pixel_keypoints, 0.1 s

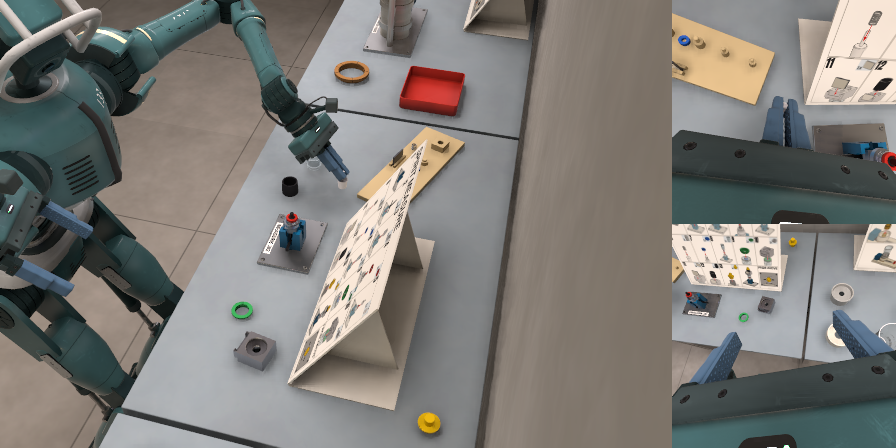R -373 47 1020, 74 50 46, 4 64 -77, 110. L 11 -110 1533, 61 74 29, -46 63 -63, 4. Base. Camera 1092, 1 -71 -70

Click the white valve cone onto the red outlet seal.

R158485500 L453356485483429483488422480 B500500500
